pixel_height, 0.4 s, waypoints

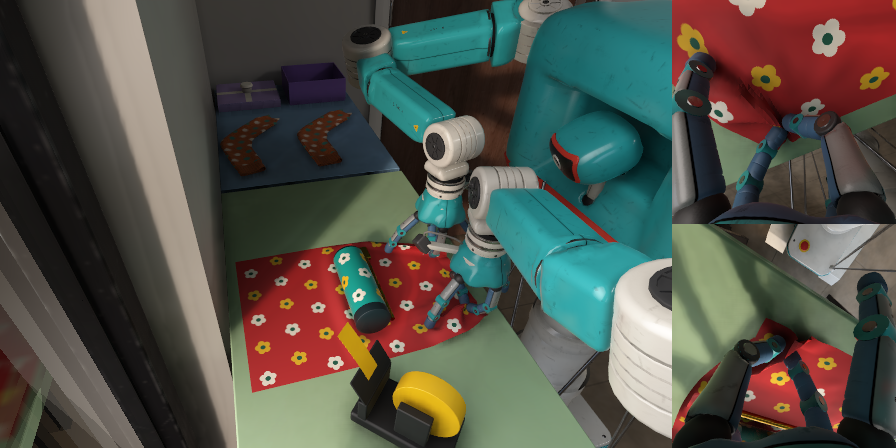R 178 514 582, 0 100 -1, 0 -1 -100, 0, tips 0 -7 124, 80 0 120, 0 5 124, -79 0 120. L 213 518 454, 0 100 1, -48 -1 88, 0, tips 0 7 121, 76 0 121, 0 -6 120, -76 0 122. Camera 528, 0 62 79, 100 -1 0

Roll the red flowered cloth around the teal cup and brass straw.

R428236044500500500500t500512494i496500502m500485491r504500501 L465291043500500500501t500497498i499500500m500505497r500500500
